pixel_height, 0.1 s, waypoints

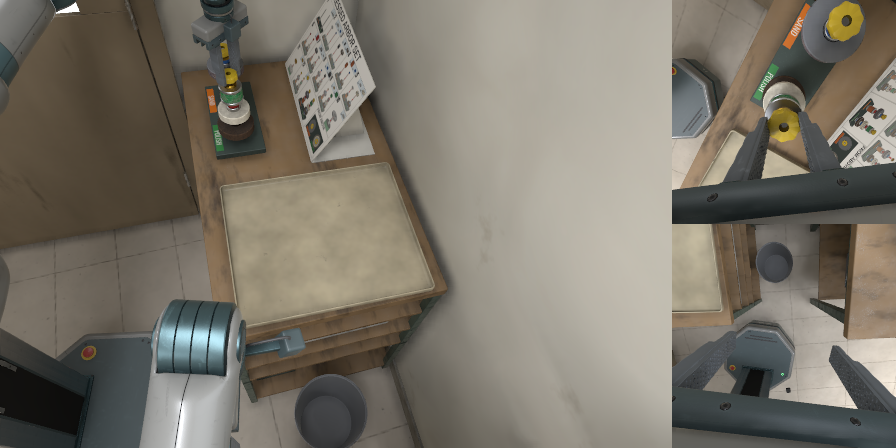R -92 678 121, 0 100 0, 7 0 -100, 128. L -203 780 886, 0 100 0, 58 0 82, 40. Base. Camera 1020, 7 85 51, 100 -8 0

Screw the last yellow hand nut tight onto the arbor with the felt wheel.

R231393342500500500500 L228073240500559500491 B500500500
